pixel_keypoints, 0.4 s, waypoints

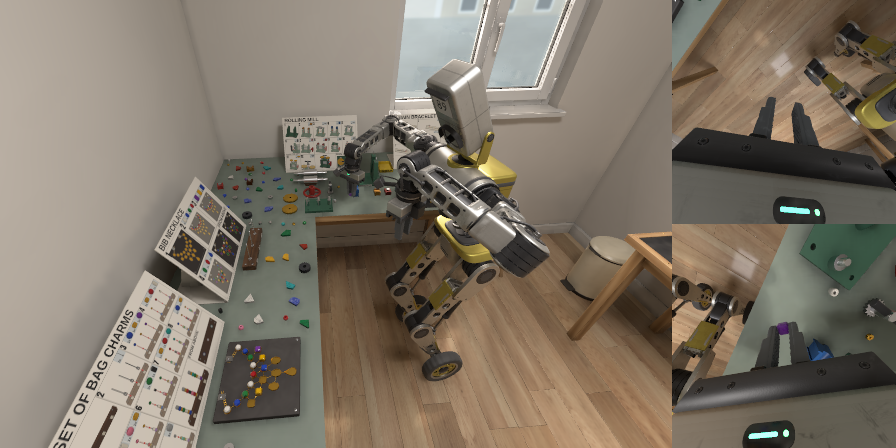R 73 -147 1439, 0 78 63, -74 -42 52, 15. L 186 23 860, 1 77 63, 73 -44 52, 24. Base. Camera 877, -1 -78 -63

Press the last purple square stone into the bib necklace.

R497416486499452488497449485 L571458500 B500500500
